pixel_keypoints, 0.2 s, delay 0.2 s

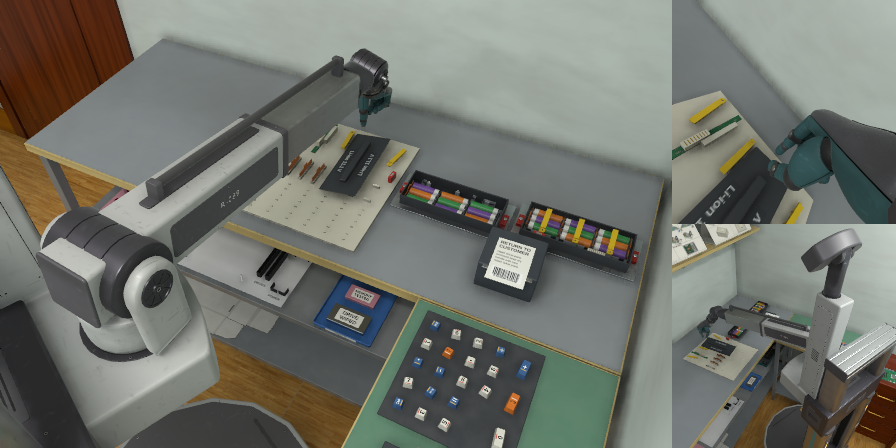R 77 -265 1526, -1 73 68, 22 -66 71, 0, tips 20 37 123, 21 62 123, 6 36 87, -9 31 79, -18 32 70. Base. Camera 1030, -2 -68 -73

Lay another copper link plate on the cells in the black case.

R521278500517343504522338501t500499500i500500500m500500500r500500499l501500500 B500500500
